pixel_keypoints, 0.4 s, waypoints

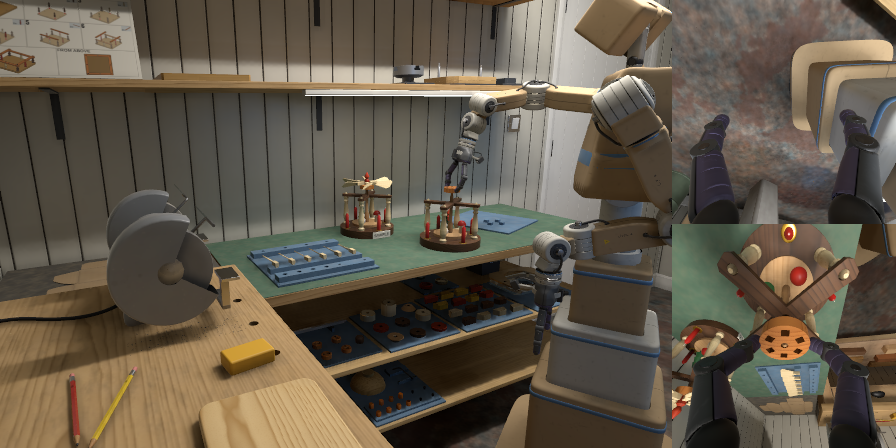R 421 -133 1628, -28 95 16, 26 23 -94, 51, tips 0 -33 146, 0 34 146. L 522 285 1138, 2 97 24, 55 -21 81, 126, tips 0 75 146, 0 -74 147. Base. Camera 1263, -1 -97 -24

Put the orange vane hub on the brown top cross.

R625402502610448498618452506t500525492i500463487 L708600500708649500698684500 B500500500
